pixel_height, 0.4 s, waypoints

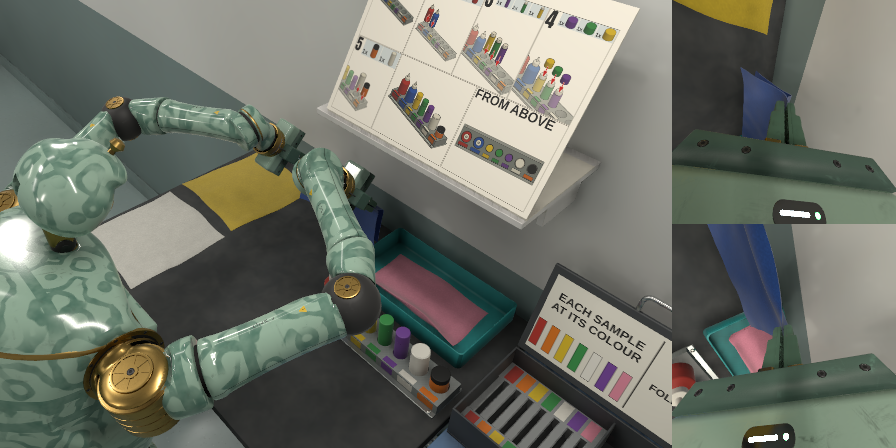R 71 777 949, 50 74 46, 54 -68 50, 2. L -73 776 1104, 50 73 47, 54 -69 49, 2. Base. Camera 962, 0 66 75, 100 0 0

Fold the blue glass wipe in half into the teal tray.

R368204184500500500498 L303161185500500500498 B500400499
